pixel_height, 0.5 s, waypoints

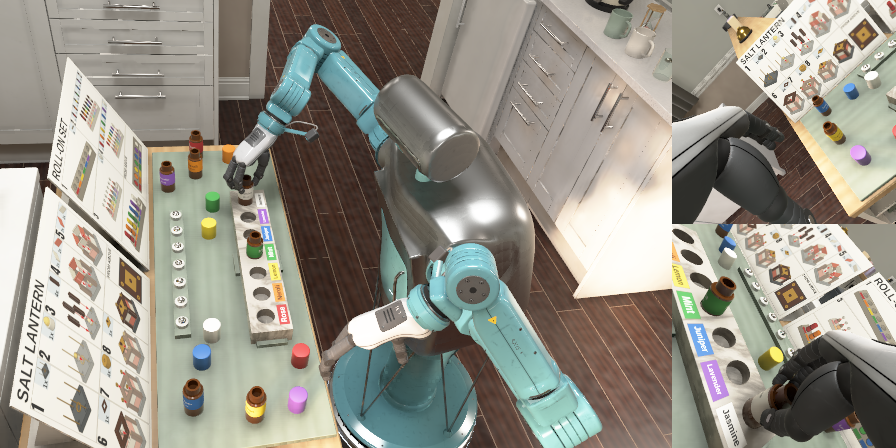R -82 895 1058, -6 100 -1, -73 -5 -68, 26, tips 15 26 124, 22 67 125, 4 68 125. L 144 749 510, 0 100 0, 97 0 22, 96, tips 15 12 123, 21 -106 124, 4 -106 125. Base. Camera 996, 9 68 73, 99 -13 0

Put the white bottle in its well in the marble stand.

R246189085500500500485t501516496i499491497m500495498 L365361248500500500500 B500499500
